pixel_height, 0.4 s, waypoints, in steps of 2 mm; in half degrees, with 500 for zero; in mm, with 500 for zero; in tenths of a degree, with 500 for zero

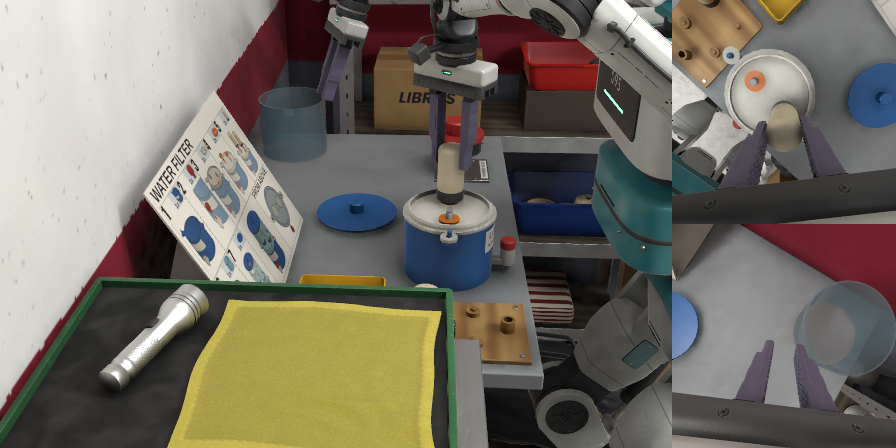R -38 590 1690, -33 94 -10, -28 0 96, 28. L 176 560 1261, 0 100 0, -76 0 65, 43. Base. Camera 1535, -1 47 88, 100 3 0

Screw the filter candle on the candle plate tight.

R325091472 L451156488500603500495 B500500500
